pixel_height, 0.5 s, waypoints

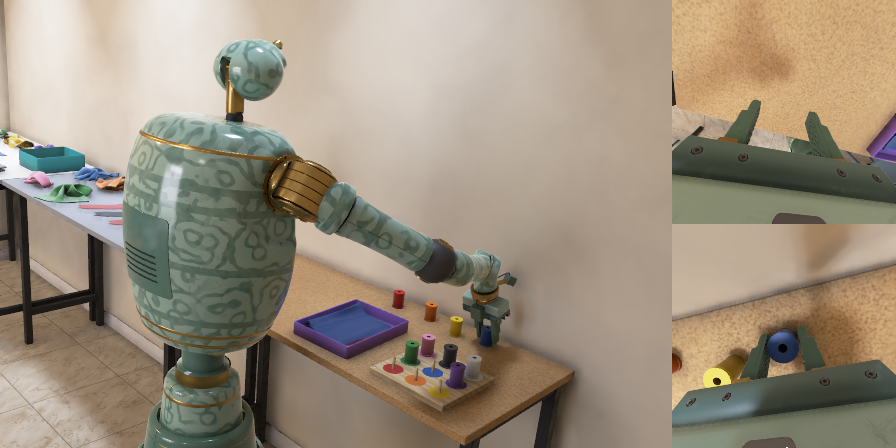R 451 744 1645, 23 95 23, 70 0 -72, 35. L -193 597 1959, 1 100 0, 76 -1 -65, 60. Base. Camera 754, 2 28 96, 100 -8 0

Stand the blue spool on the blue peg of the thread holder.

R487334009500500500491 L253226156
